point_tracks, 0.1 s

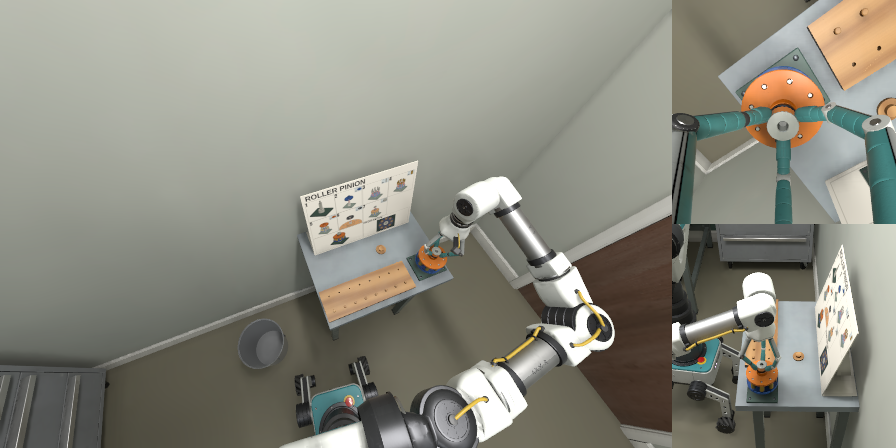R 348 94 879, 0 52 85, -73 -58 36, 26, tips 0 -20 199, 17 9 199, -16 9 199. Base. Camera 1724, 0 -52 -86
0: (448.0, 233.4, 0.777)
1: (440.8, 254.3, 0.871)
2: (429.3, 246.1, 0.887)
3: (0.000, -0.020, 0.199)
4: (0.017, 0.009, 0.199)
5: (-0.016, 0.009, 0.199)
base: (0.000, 0.000, 0.000)

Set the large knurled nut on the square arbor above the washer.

0: (447.9, 233.4, 0.777)
1: (441.0, 254.3, 0.872)
2: (428.9, 246.1, 0.888)
3: (0.000, -0.021, 0.199)
5: (-0.017, 0.009, 0.199)
